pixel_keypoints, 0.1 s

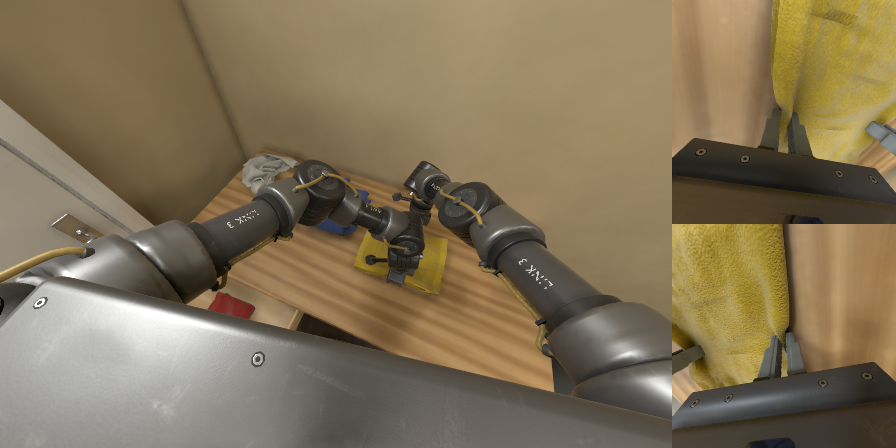R 268 38 838, -8 70 70, 38 -63 68, 9. L 204 165 753, 17 42 89, 36 -87 34, 12. Base. Head 12 56. Camera 1533, 0 -56 -83

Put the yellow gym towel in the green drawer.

R582476495570514501571510492 L562556495561566493559575497 B500500500 E500499
